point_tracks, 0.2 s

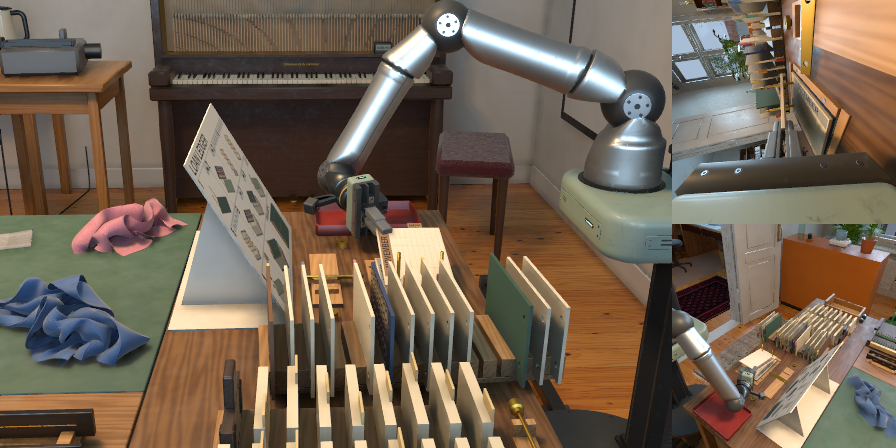R 87 14 1390, 39 50 -78, -1 85 53, 4. Base. Camera 575, 1 -94 -35
0: (356.3, 199.3, 1.483)
1: (383.9, 225.2, 1.383)
2: (383.2, 236.5, 1.396)
base: (0.000, 0.000, 0.000)

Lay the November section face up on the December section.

0: (356.2, 201.2, 1.481)
1: (383.6, 231.1, 1.385)
2: (383.0, 240.1, 1.397)
